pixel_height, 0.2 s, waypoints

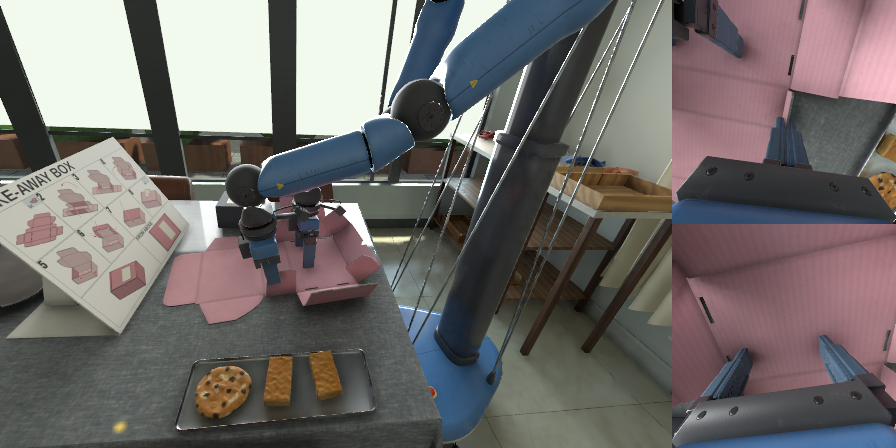R -55 474 695, -2 100 0, 29 0 -96, 93. L -108 431 530, 15 98 11, 29 6 -95, 3. Base. Camera 489, 3 48 88, 100 -7 0

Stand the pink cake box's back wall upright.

R303253008502500501501 L271277057500500500497 B500500500
